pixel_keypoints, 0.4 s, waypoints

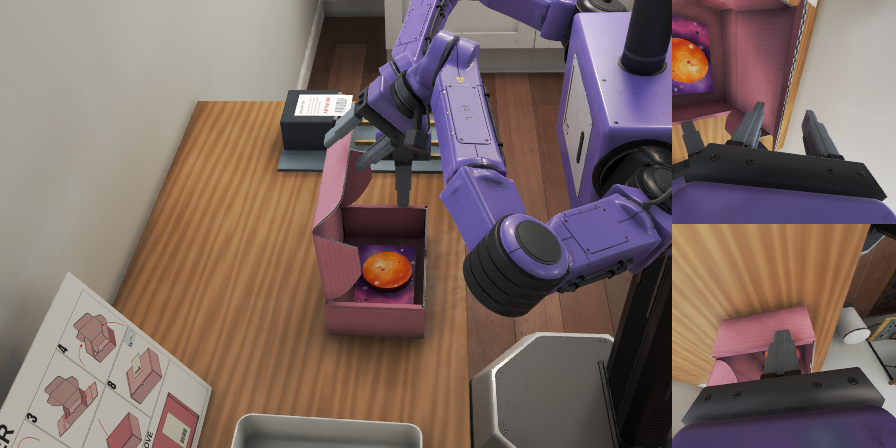R 120 -47 1353, 2 95 30, 99 2 -12, 0. L 18 -113 1151, -66 51 55, -75 -53 -40, 54. Base. Camera 980, -7 -73 -68

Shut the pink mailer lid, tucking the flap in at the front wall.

R566364502560462502571462502 L495255467464353497512364471 B500500500
